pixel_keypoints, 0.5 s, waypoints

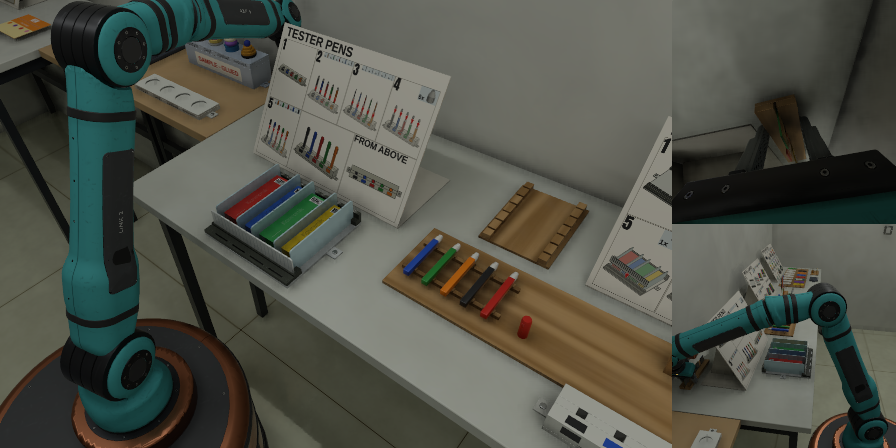R -41 -311 1377, 42 84 34, 65 -54 53, 43. Base. Camera 734, -5 -73 -68

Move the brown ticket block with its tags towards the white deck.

R461248496476321498489308494 B500500500
